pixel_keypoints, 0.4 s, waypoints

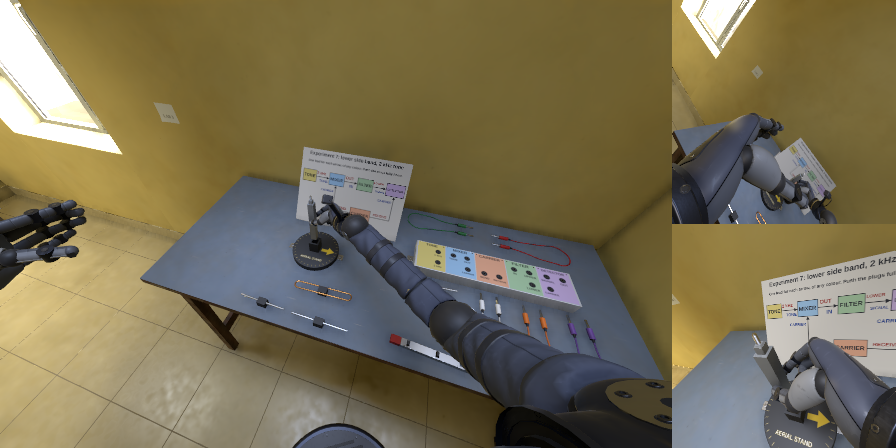R -72 -17 830, -75 27 61, 30 -68 67, 7, tips 16 30 124, 16 60 126, 7 45 63, -10 43 56, -22 41 51. L -394 6 364, 79 -35 50, 61 54 -59, 96, tips 15 12 123, 21 -106 124, 4 -106 125, -13 -107 122, -28 -104 102. Base. Head -12 45. Camera 755, 0 -70 -71

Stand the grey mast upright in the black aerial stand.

R505479506477496511479491503t503520493i503481492m500500500r500500500l500500500 L121557498 B500500500
